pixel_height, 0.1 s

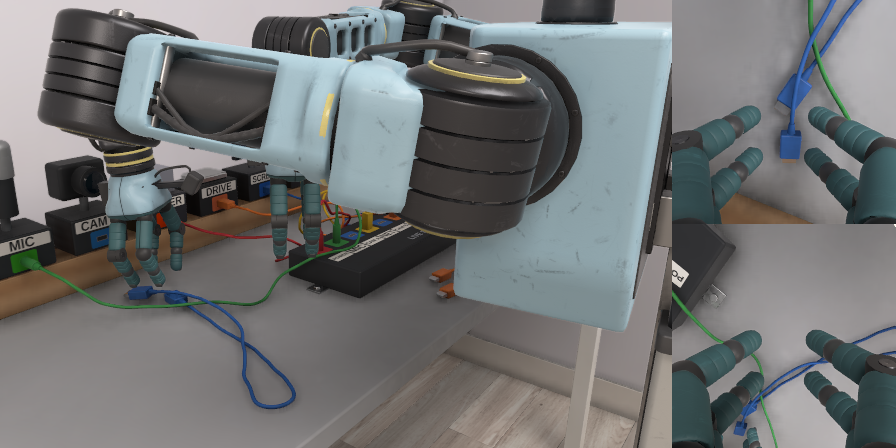R -48 260 715, 0 100 0, 10 0 -100, 31, tips 19 -24 131, 19 24 131, -19 24 131, -19 -24 131. L -240 327 779, 13 99 -2, -20 0 -98, 34, tips 18 25 131, 19 -25 131, -19 -25 131, -19 25 131. Base. Camera 369, 0 32 95, 100 0 0

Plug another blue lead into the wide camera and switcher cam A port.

R294237109500500500499i500500500m500500500r500500500 L155287018499502498499t500500500i500500500m500500500r500500500 B500500500
